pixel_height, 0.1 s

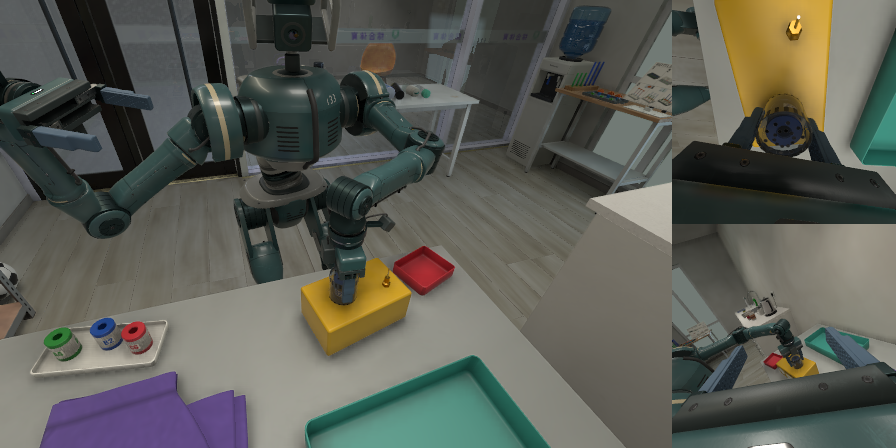R -300 162 443, 99 7 -14, -15 15 -98, 110. L 35 486 444, 1 100 1, 20 0 -98, 58. Base. Camera 615, 2 60 80, 100 -4 0

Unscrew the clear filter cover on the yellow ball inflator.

R117119453 L342282131499442500489 B500500500
